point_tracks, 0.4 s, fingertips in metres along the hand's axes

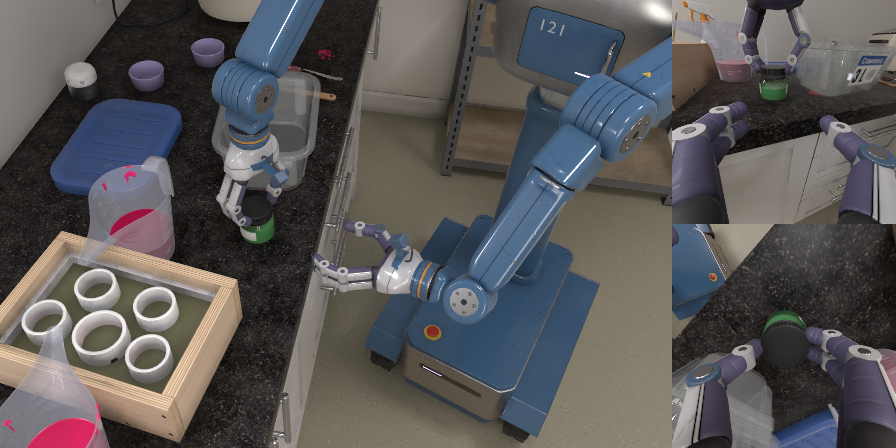R -132 -30 1060, -3 67 74, -73 49 -47, 44, tips 0 -30 145, 12 30 146, -12 32 146. L 2 37 1053, -86 -32 41, 51 -63 59, 80, tips 0 49 145, 12 -48 147, -12 -48 147. Camera 836, 3 -67 -74
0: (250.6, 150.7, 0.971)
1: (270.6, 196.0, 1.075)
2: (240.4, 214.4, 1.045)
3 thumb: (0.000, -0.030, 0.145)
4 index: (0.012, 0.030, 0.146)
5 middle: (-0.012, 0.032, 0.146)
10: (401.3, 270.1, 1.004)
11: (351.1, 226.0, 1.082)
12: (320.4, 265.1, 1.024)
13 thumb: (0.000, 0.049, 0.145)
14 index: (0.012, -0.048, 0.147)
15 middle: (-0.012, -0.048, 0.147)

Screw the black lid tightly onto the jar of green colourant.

0: (249.2, 153.7, 0.973)
1: (270.0, 208.1, 1.062)
2: (240.7, 206.9, 1.063)
3 thumb: (0.000, 0.005, 0.130)
4 index: (0.012, 0.002, 0.137)
5 middle: (-0.012, 0.001, 0.136)
10: (400.7, 270.6, 1.004)
11: (350.7, 226.4, 1.083)
12: (319.8, 265.7, 1.024)
